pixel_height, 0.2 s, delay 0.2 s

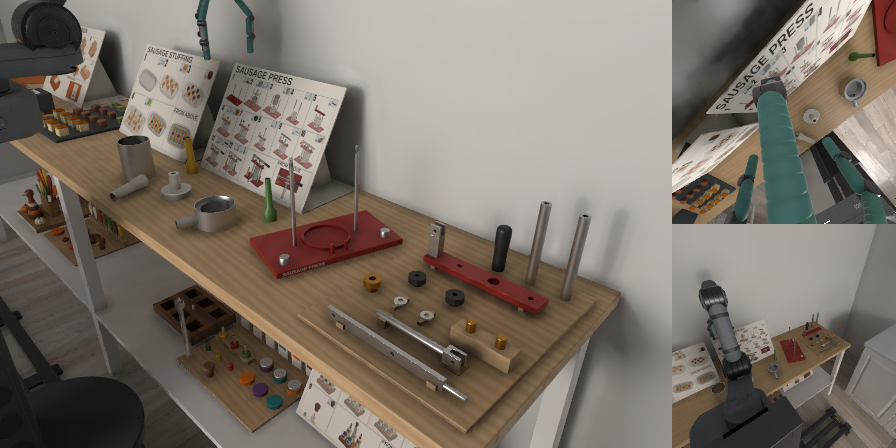R -284 235 1329, 0 100 0, 71 0 -71, 128. Base. Camera 546, 0 47 88, 100 0 0

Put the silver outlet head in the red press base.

R220056308500499500480 B500500500
